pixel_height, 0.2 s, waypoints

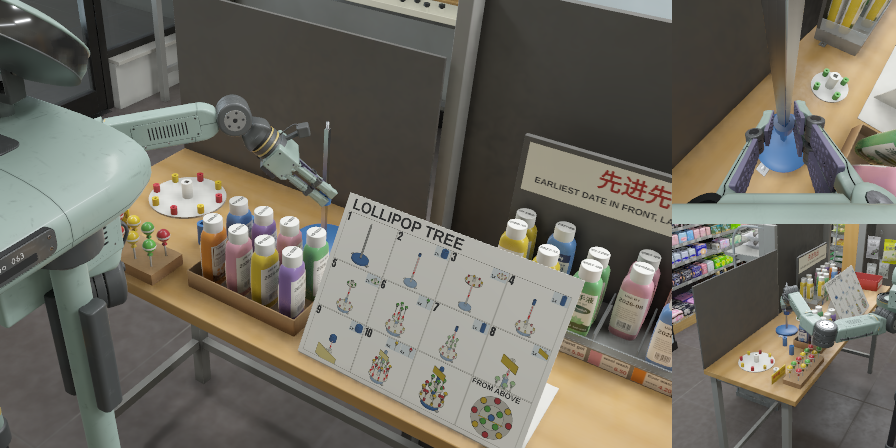R 7 807 1343, 73 68 4, 6 0 -100, 24. Base. Camera 946, 2 55 83, 100 -4 0

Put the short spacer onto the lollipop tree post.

R321206097500500500492 B500500500
